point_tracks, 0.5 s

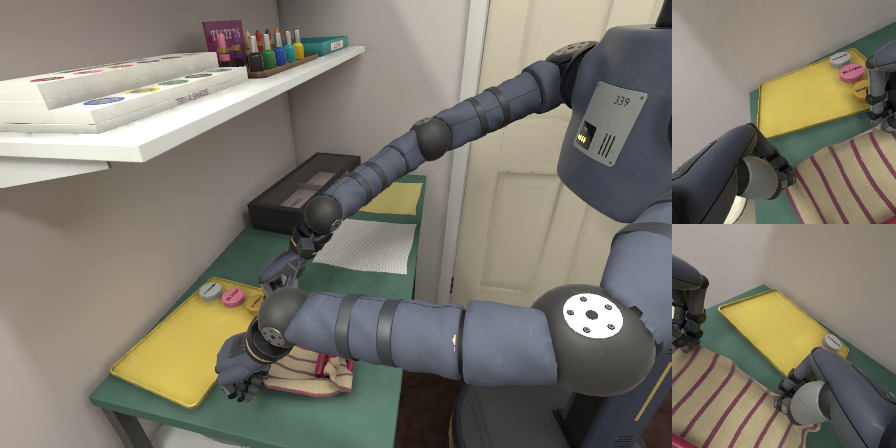R -108 179 736, 10 95 30, -99 7 14, 0, tips 14 41 124, 18 53 126, 4 49 126, -12 47 122, -28 49 109. L -131 254 606, 16 74 65, 98 -4 -19, 0, tips 17 -40 125, 17 -51 125, 4 -48 126, -13 -47 122, -28 -49 109. Base. Camera 1021, -6 -86 -50
0: (273.3, 256.0, 0.701)
1: (287.1, 309.7, 0.735)
2: (277.7, 310.0, 0.738)
3: (0.014, 0.041, 0.124)
4: (0.018, 0.053, 0.126)
5: (0.004, 0.049, 0.126)
6: (-0.012, 0.047, 0.122)
7: (-0.028, 0.049, 0.109)
10: (233.4, 334.9, 0.527)
11: (263.3, 373.0, 0.604)
12: (252.2, 372.5, 0.608)
13: (0.017, -0.040, 0.125)
14: (0.017, -0.051, 0.125)
15: (0.004, -0.048, 0.126)
16: (-0.013, -0.047, 0.122)
17: (-0.028, -0.049, 0.109)
base: (0.000, 0.000, 0.000)

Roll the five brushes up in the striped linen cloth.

0: (273.4, 255.8, 0.701)
1: (287.0, 309.5, 0.735)
2: (277.6, 309.7, 0.738)
3: (0.018, 0.064, 0.114)
4: (0.020, 0.034, 0.119)
5: (0.005, 0.042, 0.122)
10: (233.5, 334.9, 0.527)
11: (263.3, 373.2, 0.604)
12: (252.2, 372.6, 0.607)
13: (0.018, -0.065, 0.114)
14: (0.019, -0.036, 0.120)
15: (0.004, -0.040, 0.122)
16: (-0.013, -0.048, 0.122)
17: (-0.028, -0.050, 0.109)
